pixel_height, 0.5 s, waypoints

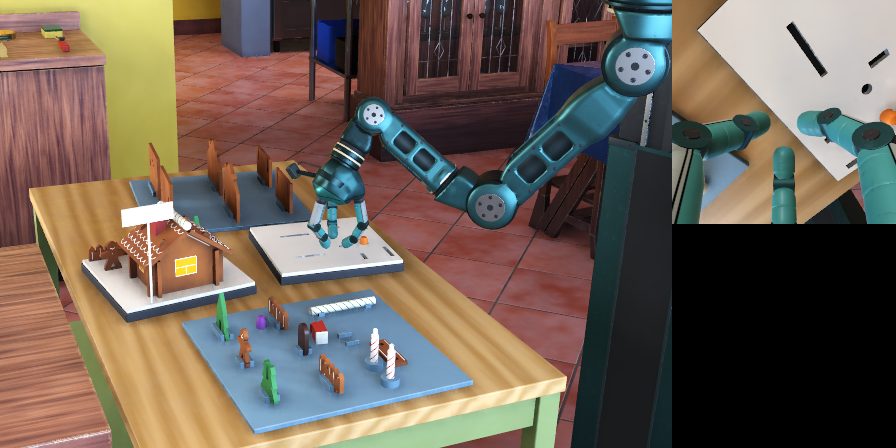R 15 700 1733, -4 99 15, 76 -7 64, 26, tips 0 -21 152, 18 11 152, -19 11 152. Base. Camera 783, 1 36 93, 100 -2 0

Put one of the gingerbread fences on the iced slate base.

R283277079479529506499t500500500i500500500m500501500 B500500500
